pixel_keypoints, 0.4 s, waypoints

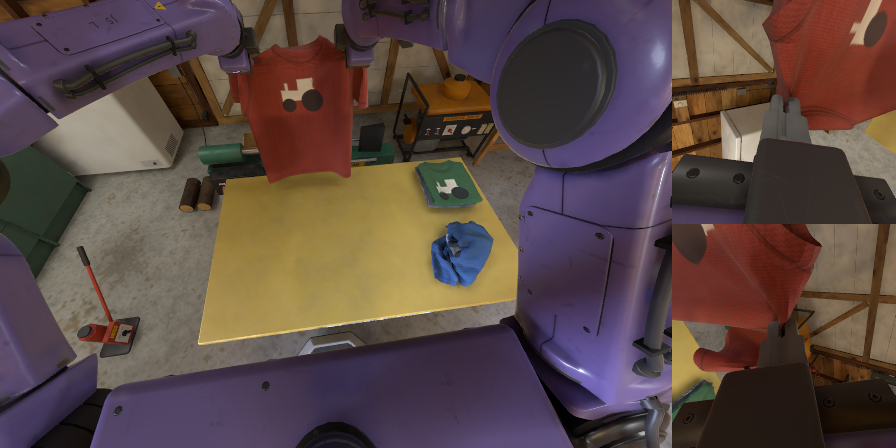R 33 -401 524, -11 -38 92, -7 -92 -39, 4. L -204 -375 506, -10 -38 92, 7 92 39, 4. Base. Head -8 58. Camera 652, 0 -53 -85

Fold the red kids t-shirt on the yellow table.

R525212497514255501513231495 L390220497410257495408244500
